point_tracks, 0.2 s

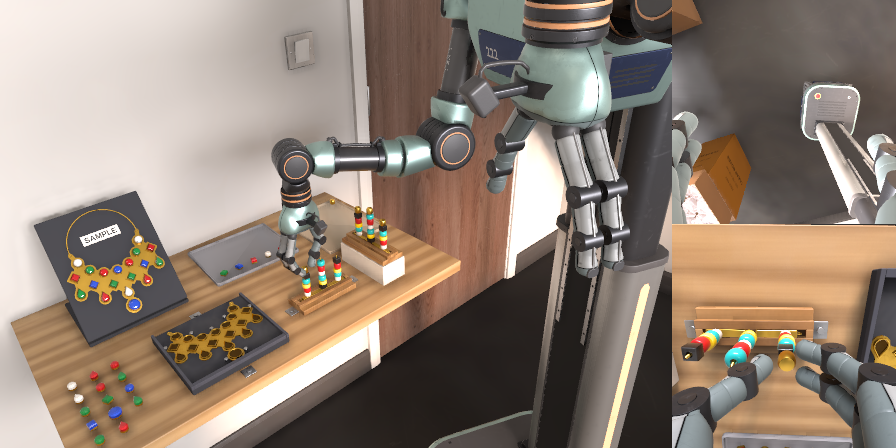R -65 83 1157, 7 87 50, -74 38 -55, 17, tips 0 -17 146, 12 17 147, -12 16 146. L 181 -10 485, 8 87 49, -29 -45 84, 126, tips 0 75 145, 12 -74 147, -12 -74 147. Base. Camera 739, -8 -87 -49
0: (297.6, 212.6, 1.098)
1: (310.6, 259.2, 1.168)
2: (296.9, 266.6, 1.147)
3: (0.000, -0.017, 0.146)
4: (0.012, 0.017, 0.147)
5: (-0.012, 0.016, 0.146)
10: (557.7, 74.3, 0.426)
11: (496.3, 178.8, 0.547)
12: (599.0, 252.7, 0.424)
13: (0.000, 0.075, 0.145)
14: (0.012, -0.074, 0.147)
15: (-0.012, -0.074, 0.147)
base: (0.000, 0.000, 0.000)

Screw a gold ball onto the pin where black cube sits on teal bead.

0: (296.9, 212.8, 1.099)
1: (306.4, 258.1, 1.174)
2: (299.7, 268.0, 1.143)
5: (-0.012, 0.017, 0.146)
10: (557.8, 74.3, 0.426)
11: (496.3, 178.9, 0.547)
12: (599.0, 252.8, 0.424)
